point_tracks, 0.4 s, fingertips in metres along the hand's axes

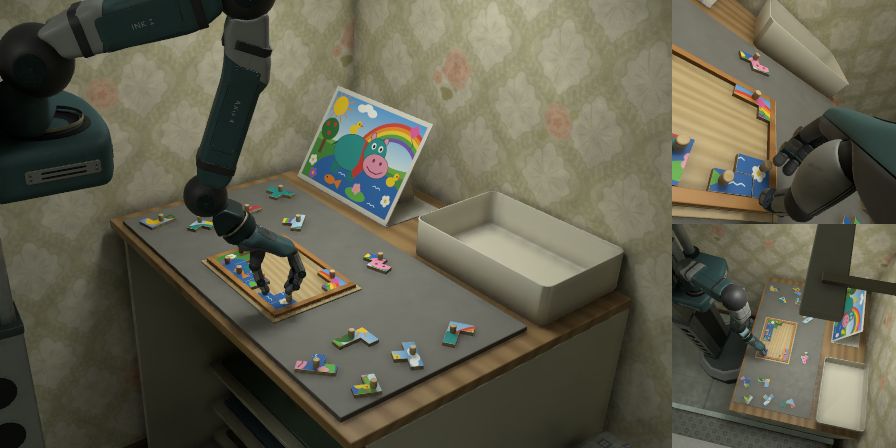R -112 117 1494, 2 89 45, 98 -10 15, 27, tips 15 26 124, 21 68 125, 4 68 126. Camera 850, 2 -89 -45
0: (272.0, 228.5, 1.441)
1: (263.3, 286.6, 1.491)
2: (288.2, 283.8, 1.498)
3 thumb: (0.015, 0.026, 0.124)
4 index: (0.021, 0.068, 0.125)
5 middle: (0.004, 0.068, 0.126)

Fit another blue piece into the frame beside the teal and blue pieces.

0: (295.5, 257.3, 1.347)
1: (283.6, 316.2, 1.402)
2: (310.0, 317.8, 1.398)
